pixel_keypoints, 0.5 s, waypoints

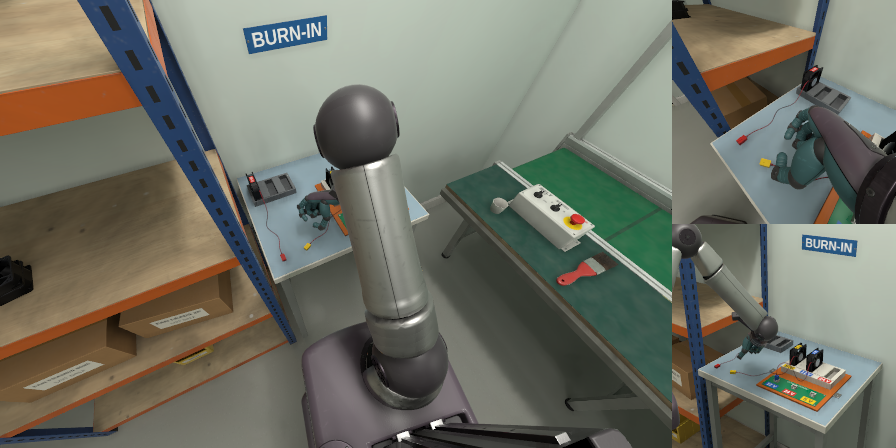R -79 3 780, -34 84 43, -78 -50 37, 12, tips 17 27 106, 18 65 107, 7 43 73, -10 40 65, -21 39 59. Base. Camera 707, 0 -59 -80

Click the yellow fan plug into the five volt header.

R482476543476531537466522539t500499501i499502501m500500502r500500501l500500501 B500500500
